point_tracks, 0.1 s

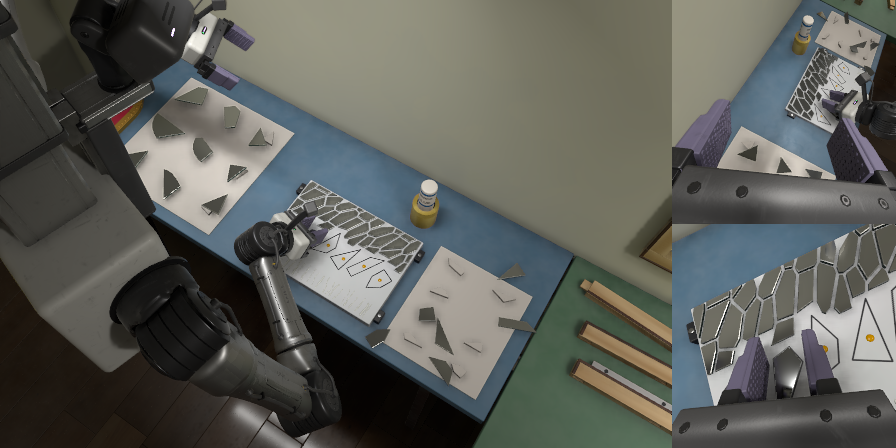R -49 12 1447, 62 -16 76, 63 68 -37, 35. L -193 -320 1293, 80 43 41, -23 86 -46, 94. Base. Camera 1323, -1 -48 -88
0: (275.2, 238.1, 1.355)
1: (305.4, 219.9, 1.457)
2: (320.7, 236.8, 1.437)
10: (182.0, 27.0, 1.244)
11: (228.1, 82.7, 1.267)
12: (245.2, 39.6, 1.319)
base: (0.000, 0.000, 0.000)

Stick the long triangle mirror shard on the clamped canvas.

0: (282.5, 238.9, 1.323)
1: (310.0, 218.4, 1.427)
2: (327.9, 235.7, 1.406)
10: (182.2, 26.9, 1.243)
11: (228.2, 82.6, 1.266)
12: (245.4, 39.5, 1.319)
